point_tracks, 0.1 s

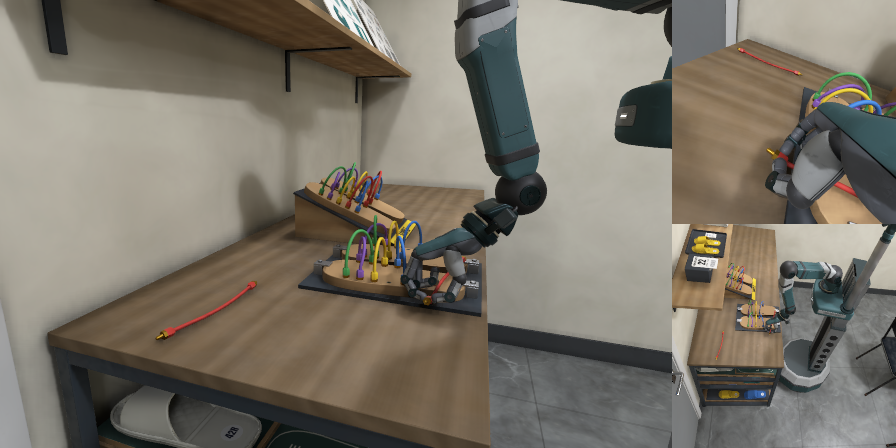R 150 132 660, -20 97 -11, -88 -13 46, 2, tips 19 33 106, 19 55 108, 6 45 63. Base. Camera 307, 1 -97 -25
0: (438.0, 232.0, 0.674)
1: (432.3, 304.5, 0.655)
2: (419.1, 301.5, 0.666)
3: (0.019, 0.033, 0.106)
4: (0.019, 0.055, 0.108)
5: (0.006, 0.045, 0.063)
base: (0.000, 0.000, 0.000)

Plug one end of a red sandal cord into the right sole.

0: (438.3, 232.1, 0.674)
1: (432.3, 304.4, 0.656)
2: (419.7, 301.7, 0.665)
3: (0.018, 0.032, 0.105)
4: (0.019, 0.052, 0.107)
5: (0.006, 0.044, 0.065)
